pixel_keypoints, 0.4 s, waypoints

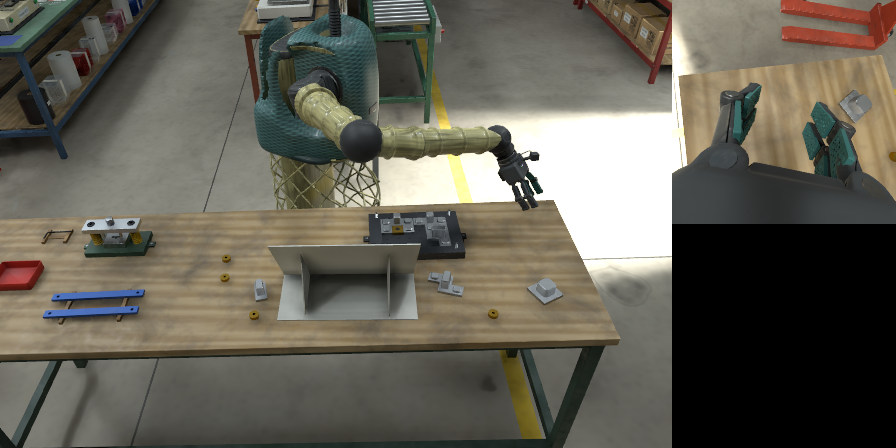R 626 -84 1765, 57 76 30, -44 60 -67, 67. Base. Camera 1276, -5 -77 -64

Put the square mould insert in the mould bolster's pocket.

R690457444715498432698520442 B500500500
